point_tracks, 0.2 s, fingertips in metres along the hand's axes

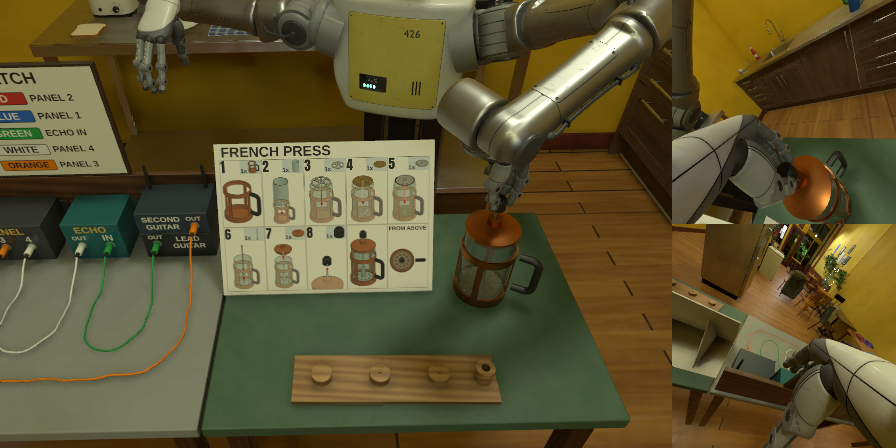R -338 -314 1073, 2 74 67, -30 64 -71, 104, tips 9 -10 133, 25 112 135, 7 113 135, -11 113 131. L 284 -41 891, 2 75 66, -75 45 -49, 18, tips 16 -34 133, 27 -66 134, 6 -70 135, -11 -47 60. Base. Camera 803, -2 -74 -67
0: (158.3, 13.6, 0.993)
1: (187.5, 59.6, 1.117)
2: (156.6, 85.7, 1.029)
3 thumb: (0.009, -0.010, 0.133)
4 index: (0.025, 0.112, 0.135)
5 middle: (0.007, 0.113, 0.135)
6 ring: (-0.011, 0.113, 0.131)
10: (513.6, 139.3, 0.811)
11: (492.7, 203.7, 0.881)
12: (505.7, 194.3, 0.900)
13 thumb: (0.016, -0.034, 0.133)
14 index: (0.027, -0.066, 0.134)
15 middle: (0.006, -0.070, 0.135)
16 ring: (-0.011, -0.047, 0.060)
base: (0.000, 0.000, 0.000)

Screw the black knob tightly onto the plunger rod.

0: (158.3, 13.6, 0.993)
1: (187.6, 59.6, 1.117)
2: (156.7, 85.7, 1.029)
10: (515.6, 139.1, 0.811)
11: (499.6, 202.6, 0.882)
12: (501.4, 194.6, 0.899)
13 thumb: (0.012, -0.068, 0.118)
14 index: (0.024, -0.052, 0.129)
15 middle: (0.006, -0.052, 0.126)
